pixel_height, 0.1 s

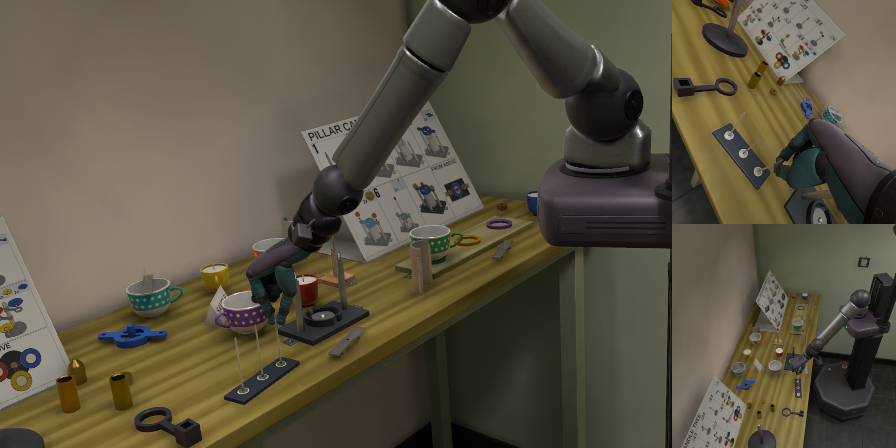R -150 499 1169, -4 100 1, -96 -4 26, 0, tips 15 38 124, 17 51 125, 6 43 72, -10 40 65, -21 40 58. Base. Camera 590, -3 29 96, 99 10 0

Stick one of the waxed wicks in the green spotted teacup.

R273312097t500503499i500503500m500500501r500500500l500500500
